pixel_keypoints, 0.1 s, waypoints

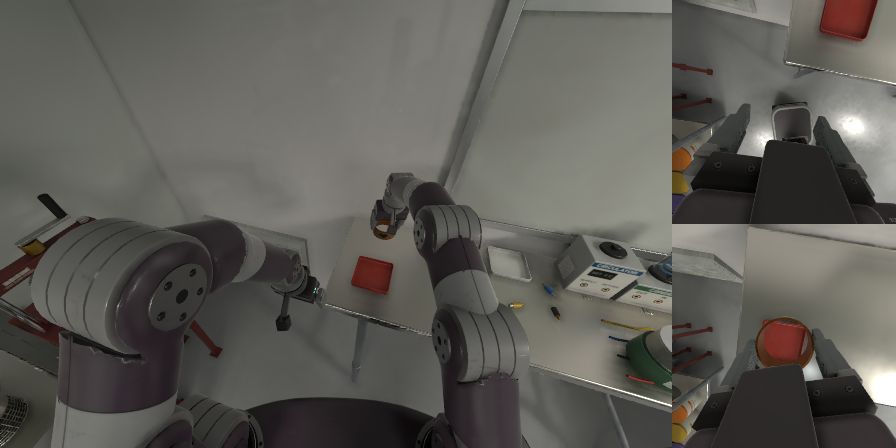R 168 2 867, -1 47 88, 100 -2 3, 76. L -83 189 661, 9 51 86, 95 21 -23, 92. Base. Camera 822, 0 -73 -69

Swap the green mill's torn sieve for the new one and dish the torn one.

R551492512532517511557517510 L457585501488616500448598500 B500500500
